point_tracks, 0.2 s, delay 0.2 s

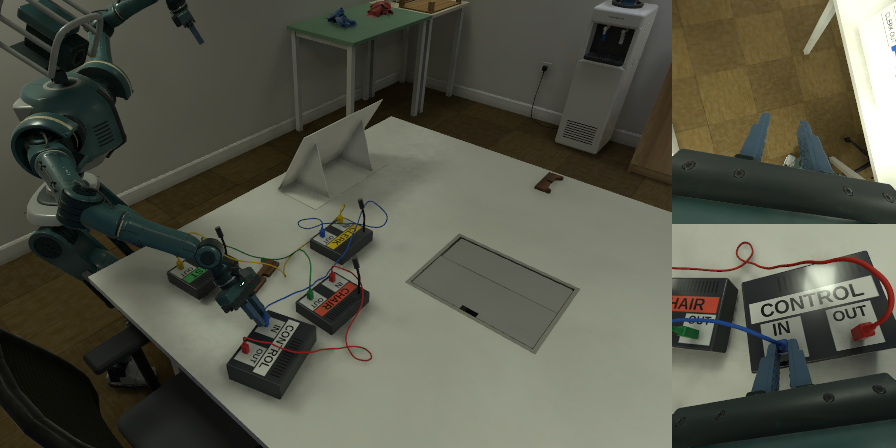R -181 232 1205, 55 78 29, -40 55 -73, 12. L -523 -708 1878, 38 64 67, 39 55 -74, 35. Base. Camera 983, 0 -80 -60
0: (231.6, 280.9, 1.171)
1: (264.7, 313.2, 1.217)
2: (258.1, 322.1, 1.193)
10: (179.6, 9.0, 1.798)
11: (199.6, 40.0, 1.858)
12: (197.0, 36.2, 1.898)
base: (0.000, 0.000, 0.000)

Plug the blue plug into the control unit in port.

0: (231.4, 280.5, 1.170)
1: (265.5, 311.5, 1.220)
2: (256.7, 323.2, 1.189)
